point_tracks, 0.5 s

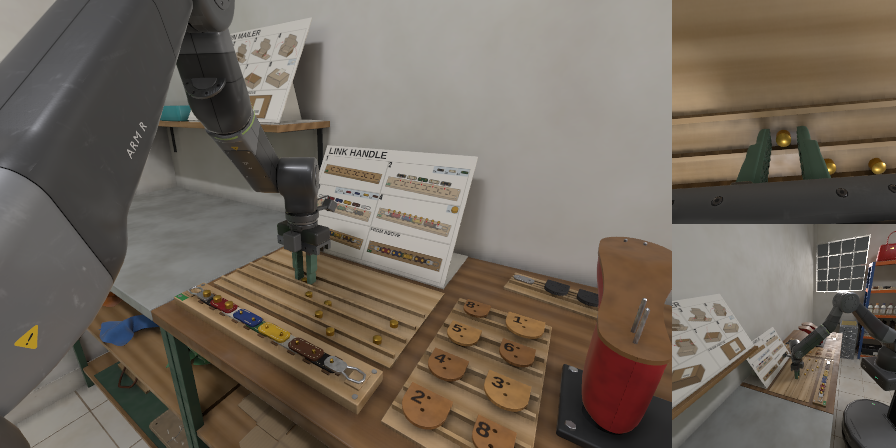R -68 115 724, 1 94 34, 81 19 -55, 25. Base. Camera 381, -1 -94 -35
0: (301.7, 224.2, 0.683)
1: (296.8, 272.0, 0.737)
2: (312.1, 277.6, 0.712)
base: (0.000, 0.000, 0.000)

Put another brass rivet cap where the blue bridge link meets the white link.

0: (301.6, 225.0, 0.683)
1: (299.5, 273.7, 0.733)
2: (309.0, 277.2, 0.717)
